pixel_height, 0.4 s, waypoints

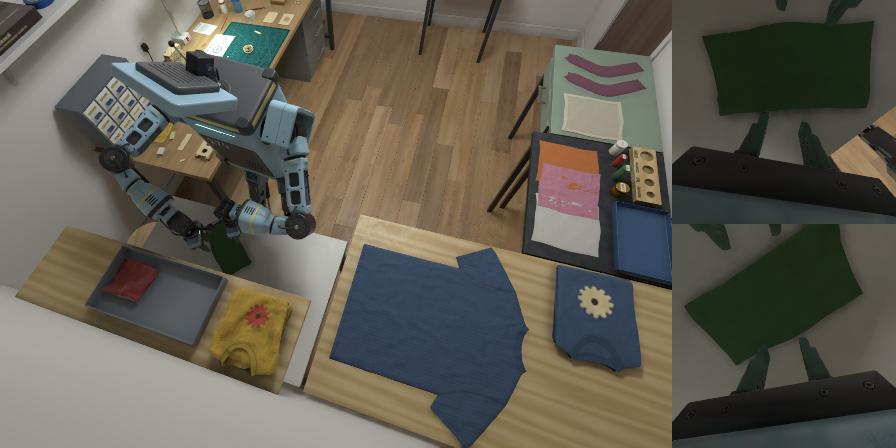R -658 1312 584, 12 99 -3, 24 -6 -97, 42. L -528 1310 622, -10 99 -7, -25 4 97, 42. Base. Camera 1382, -6 89 45, 100 7 0

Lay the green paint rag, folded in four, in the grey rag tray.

R212248049505467504503 L234235051506469499503 B500500500
